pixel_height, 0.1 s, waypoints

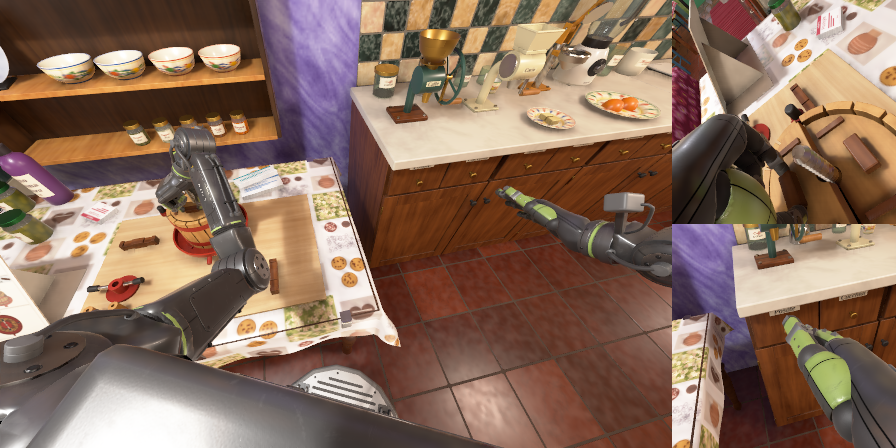R 330 390 298, -64 74 22, 32 -1 95, 28, tips 55 104 74, 26 141 100, 5 154 102, -18 145 97, -40 123 85. L -405 482 447, 0 100 1, 99 0 16, 18, tips 15 -24 124, 14 -69 126, 7 -45 62, -10 -43 56, -22 -42 51. Base. Camera 675, 0 78 63, 100 0 0

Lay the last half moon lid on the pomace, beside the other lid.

R494228285500500500500i500503496m500500500r500499501l500500500 L191209183500500500485t501481495i504521493m500500500r500500500l500500500 B500500500
